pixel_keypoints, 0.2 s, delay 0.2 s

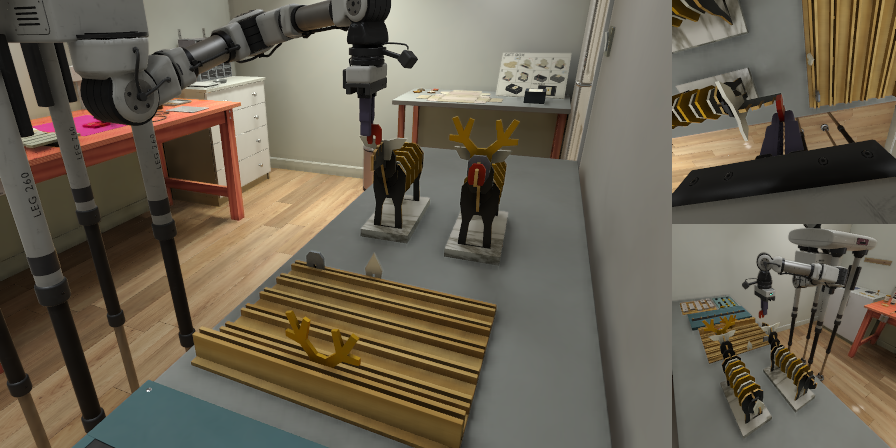R 61 -189 897, 2 91 41, -37 38 -85, 5. Base. Camera 493, -2 -91 -41

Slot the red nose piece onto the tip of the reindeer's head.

R528270510530362507527365513 B500500500
